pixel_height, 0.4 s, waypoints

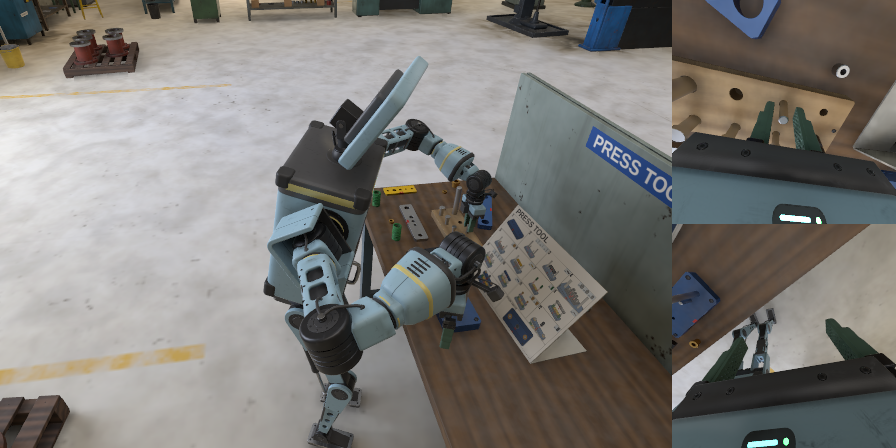R 250 770 653, 0 100 0, -23 1 -97, 110. L 524 1030 1360, 0 100 0, 16 0 -99, 28. Base. Camera 1087, 0 60 80, 100 0 0

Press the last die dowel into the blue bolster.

R445321317 L468225058500500500472 B500500500
